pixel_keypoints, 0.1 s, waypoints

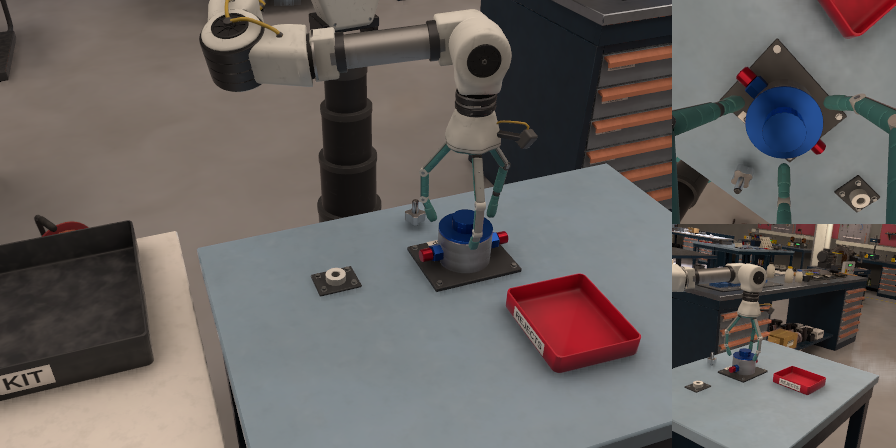R 212 -2 1148, 4 83 56, -83 34 -44, 98, tips 0 -55 200, 48 28 199, -48 28 200. Camera 730, -4 -83 -56

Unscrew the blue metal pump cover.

R633405502656483501598518503t500499500i500500500m499501500
